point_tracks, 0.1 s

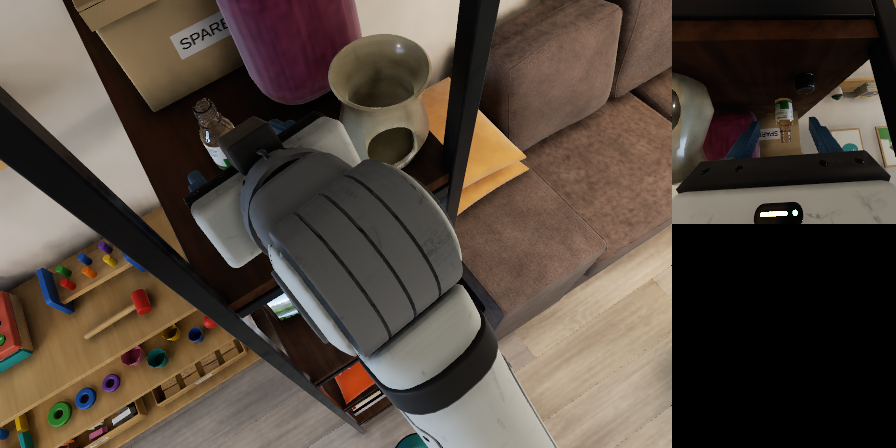R -81 -56 411, -42 -32 85, -80 58 -18, 70. Camera 2023, -13 -45 -88
0: (287.2, 195.2, 0.309)
1: (283.0, 128.6, 0.419)
2: (195.4, 187.1, 0.403)

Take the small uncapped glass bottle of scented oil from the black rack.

0: (283.4, 191.8, 0.316)
1: (280.2, 127.2, 0.426)
2: (194.0, 184.6, 0.410)
